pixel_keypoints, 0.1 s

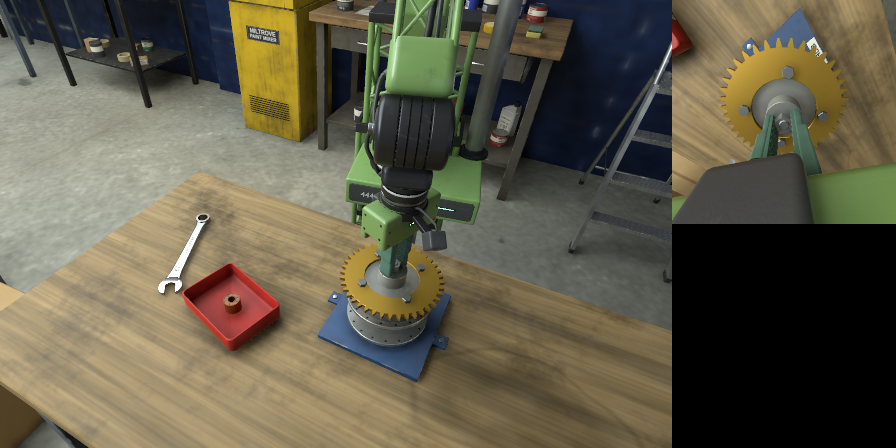R 91 72 672, -1 76 65, 77 -40 49, 18. Camera 617, 1 -76 -64

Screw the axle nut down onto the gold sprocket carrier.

R564477497551569505560560491
